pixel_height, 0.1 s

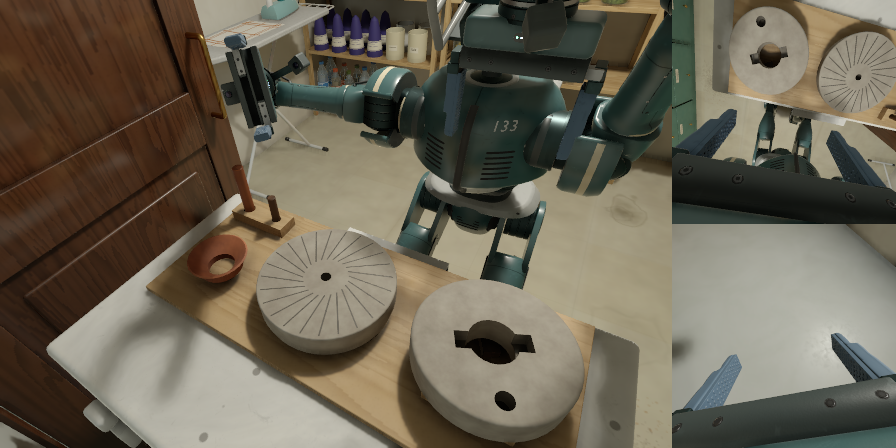R -132 198 488, 17 -33 -93, -14 -94 31, 110. L 171 224 378, 0 100 0, -85 0 53, 110. Base. Camera 588, -5 67 74, 100 8 0

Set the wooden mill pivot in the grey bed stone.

R255127354532495457500 L505133364 B500500500
